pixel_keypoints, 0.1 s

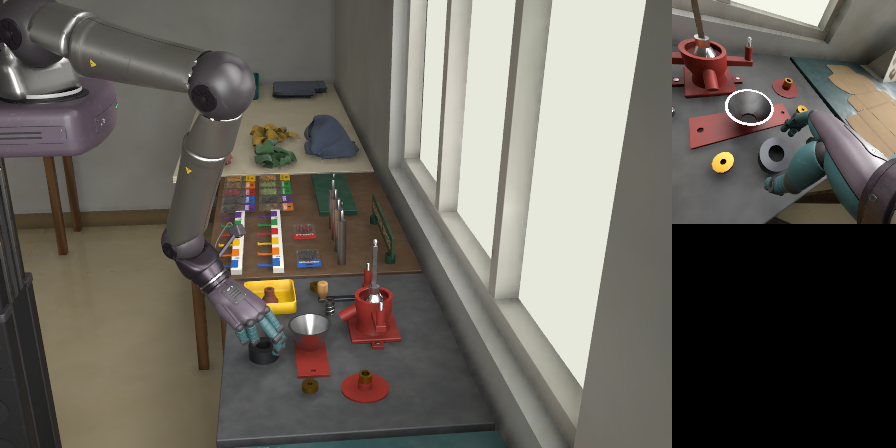R -142 216 1333, 18 80 57, 77 24 -59, 76, tips 15 1 124, 24 92 125, 6 92 125, -10 40 66, -21 39 60. Base. Camera 751, 0 -92 -38

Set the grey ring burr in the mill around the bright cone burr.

R410606506411664503443687509t500507500i500495500m500495500l500501500 B500500500
